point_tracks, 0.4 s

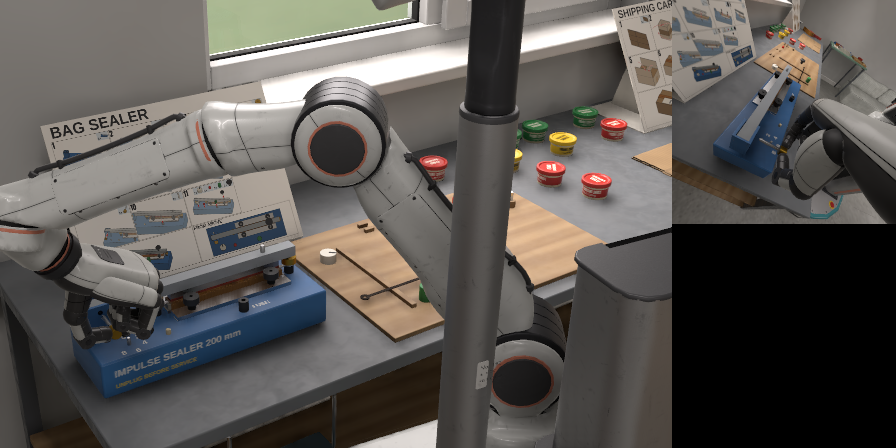R -307 163 1381, -9 82 56, 85 -23 48, 2, tips 24 50 154, 26 82 156, 9 64 89, -14 61 79, -31 59 72. Base. Camera 887, 1 -88 -47
0: (113.3, 271.0, 1.314)
1: (109.3, 341.2, 1.376)
2: (123.9, 336.7, 1.386)
3: (0.024, 0.050, 0.154)
4: (0.026, 0.082, 0.156)
5: (0.009, 0.064, 0.089)
6: (-0.014, 0.061, 0.079)
7: (-0.031, 0.059, 0.072)
base: (0.000, 0.000, 0.000)

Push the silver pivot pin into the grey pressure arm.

0: (113.8, 270.1, 1.317)
1: (110.4, 340.1, 1.379)
2: (123.9, 335.9, 1.389)
3: (0.027, 0.063, 0.149)
4: (0.028, 0.068, 0.149)
6: (-0.014, 0.061, 0.080)
7: (-0.030, 0.059, 0.073)
